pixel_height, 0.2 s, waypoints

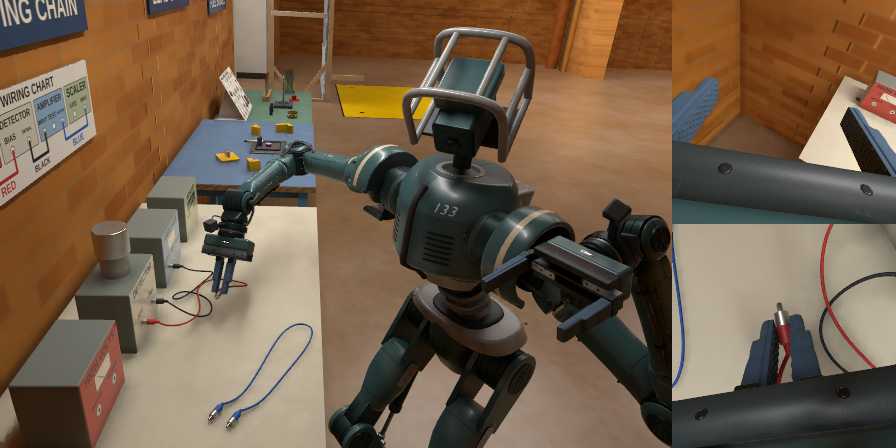R -238 667 1035, -13 81 -56, -97 1 24, 12. L 251 351 535, -84 25 -48, -48 5 88, 110. Base. Camera 755, 2 43 90, 100 -5 0

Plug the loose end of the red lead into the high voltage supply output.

R211296088499519501489 L525304404 B500500500
